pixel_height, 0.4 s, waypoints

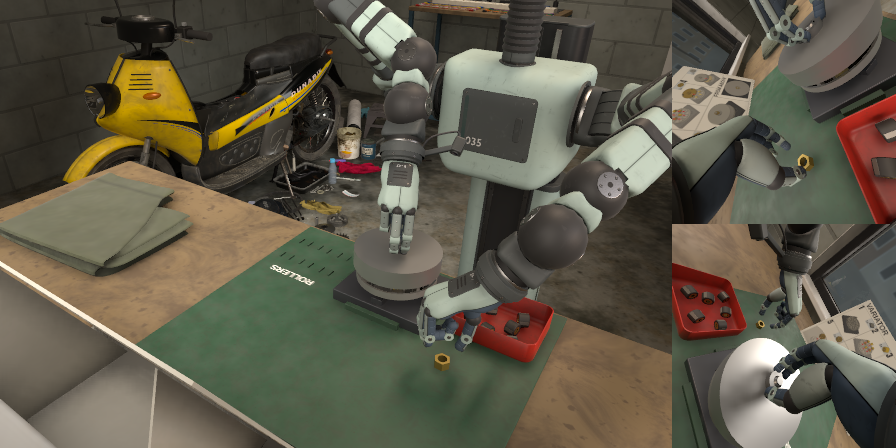R 100 414 681, -3 100 0, -17 -1 -99, 20, tips 12 23 104, 19 55 105, 5 56 105, -8 36 46. L 144 471 528, 0 100 0, 99 0 -17, 16, tips 13 -19 105, 13 -59 106, 6 -37 62, -9 -34 55. Base. Camera 519, 0 49 87, 100 -1 0

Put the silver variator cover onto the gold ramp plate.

R399246096500500500485t504528488i498486495m500487495r500500500 L443340048t500500500i500500500m500500500r500501499 B500500500
